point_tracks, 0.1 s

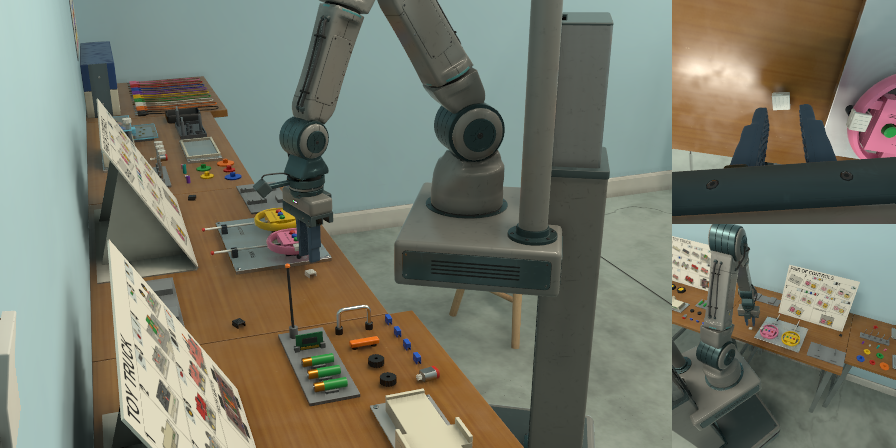R -50 53 1569, 3 93 36, -52 -30 80, 27. Base. Camera 674, -3 -93 -37
0: (305.6, 191.3, 1.525)
1: (314.5, 255.2, 1.550)
2: (302.3, 247.2, 1.588)
base: (0.000, 0.000, 0.000)

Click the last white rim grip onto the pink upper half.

0: (305.9, 193.2, 1.525)
1: (314.6, 257.3, 1.550)
2: (303.0, 249.1, 1.588)
